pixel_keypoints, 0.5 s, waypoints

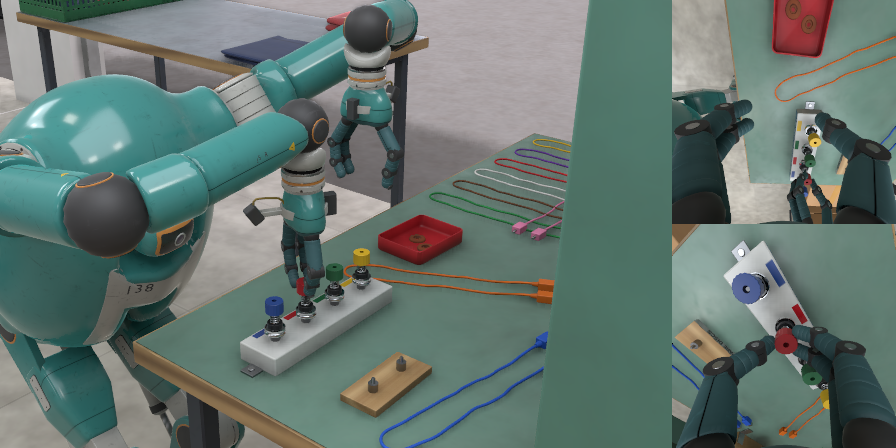R -43 83 1253, 1 90 43, -34 -40 85, 16, tips 0 -16 145, 12 17 146, -12 16 146. L 48 -83 1423, 0 91 42, 76 27 -59, 69, tips 0 44 145, 12 -43 147, -12 -42 147. Base. Camera 704, 0 -91 -42

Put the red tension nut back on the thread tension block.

R465470500462588507471581493t500507497i500494498m500494498 L529317500551432499507412501t500500500i500500500m500500500 B500500500
